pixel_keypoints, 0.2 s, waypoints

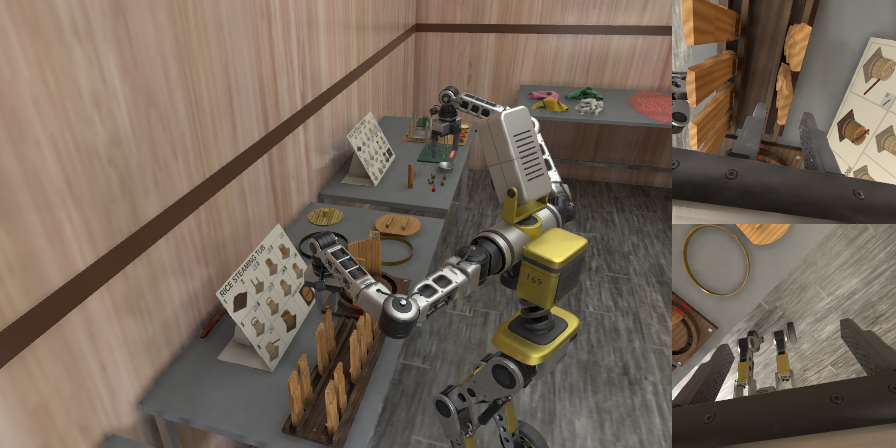R 410 -274 1886, 4 87 50, 76 -35 54, 110. L -25 235 1442, 4 87 49, -94 -13 31, 34. Base. Camera 1117, -4 -87 -50

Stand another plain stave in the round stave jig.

R609344500 L488574505482623504499628505 B499500500
